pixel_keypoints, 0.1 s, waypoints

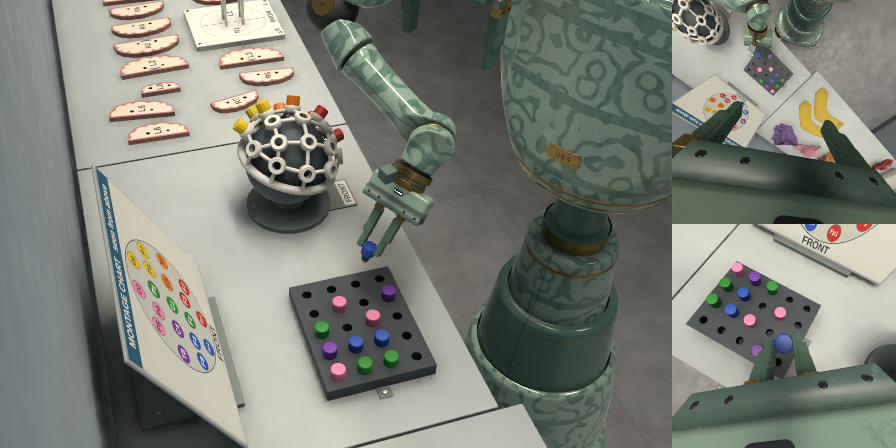R 62 36 1471, -48 85 22, -82 -52 24, 23. L 139 -226 1039, -2 73 69, 74 47 -48, 110. Base. Camera 1959, 2 -73 -69

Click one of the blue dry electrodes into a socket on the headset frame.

R574427515544519513529504508 L623112500 B500500500
